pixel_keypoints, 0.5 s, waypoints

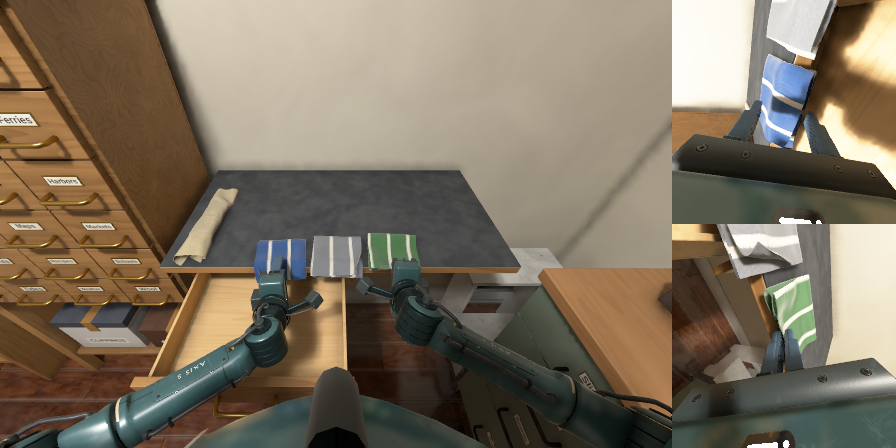R 141 105 641, 5 -24 97, 2 -97 -24, 5. L -132 117 646, -8 -38 92, 3 92 38, 60. Base. Head 0 42. Camera 1379, 0 -74 -67

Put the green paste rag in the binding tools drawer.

R569603501558572500559561503 L437611509445585507442542508 B500500500
